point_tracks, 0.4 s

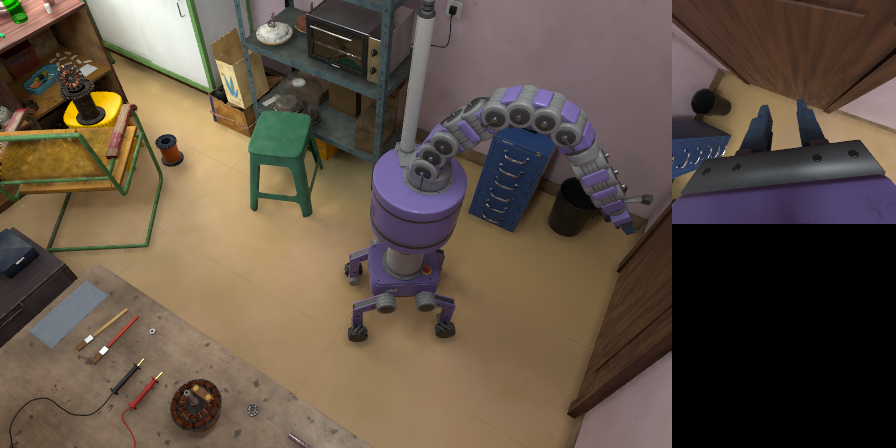R 952 5 1577, 66 46 59, -4 81 -59, 35. Base. Camera 1653, -1 -60 -80
0: (615.1, 206.7, 1.506)
1: (624.0, 217.7, 1.593)
2: (629.3, 231.4, 1.561)
base: (0.000, 0.000, 0.000)

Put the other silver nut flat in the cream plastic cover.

0: (615.0, 206.4, 1.506)
1: (623.9, 217.4, 1.594)
2: (629.2, 231.1, 1.561)
base: (-0.111, -0.045, -0.258)
